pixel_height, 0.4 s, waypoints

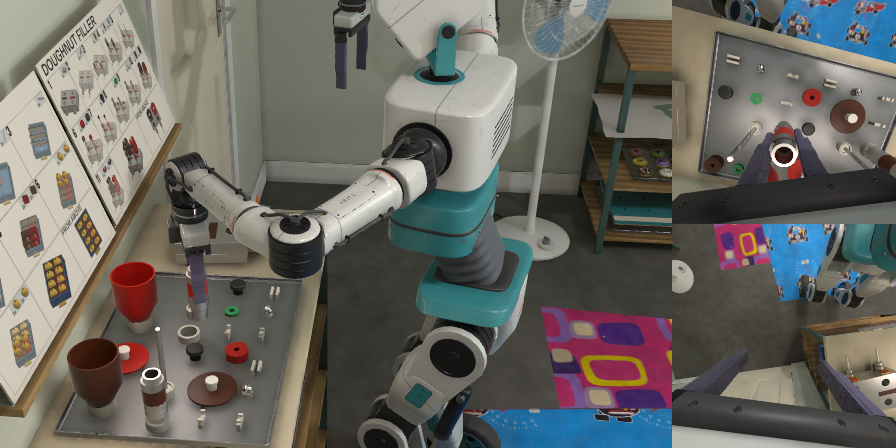R 44 830 2086, 0 100 0, -37 0 -93, 128. L -263 1008 1409, 0 100 0, 29 0 -96, 38. Base. Camera 1128, 0 52 85, 100 -1 0

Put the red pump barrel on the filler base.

R351073297 L216255151500507499490 B500500500
